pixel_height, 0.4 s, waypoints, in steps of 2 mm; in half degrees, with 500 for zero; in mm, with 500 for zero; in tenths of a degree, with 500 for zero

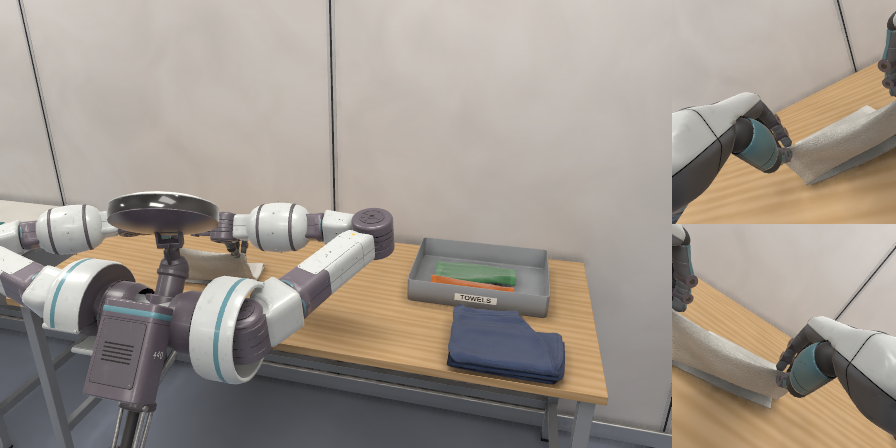R -345 853 1762, -1 94 34, 16 -34 93, 2, tips 22 48 152, 30 70 154, 6 70 154. L -567 847 1807, 13 94 32, -16 34 -93, 0, tips 23 -49 151, 30 -70 154, 6 -70 154. Base. Camera 1799, -1 40 92, 100 2 0

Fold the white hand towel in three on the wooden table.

R238253466501500500498t500508497i499492497m500497499 L175247469501500500499t500491497i500508497m500503498 B500500500
